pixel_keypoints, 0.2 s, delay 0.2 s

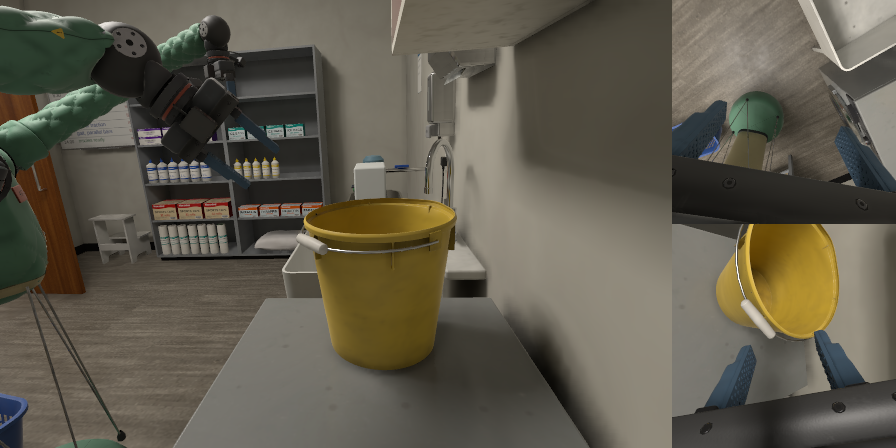R -120 -92 549, 72 55 42, 66 -74 -16, 60. L -350 -375 1140, 5 96 26, 63 17 -76, 110. Camera 1277, -6 -96 -26

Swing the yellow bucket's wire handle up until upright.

R349395480414487496438418515 L383260500397319500381324500
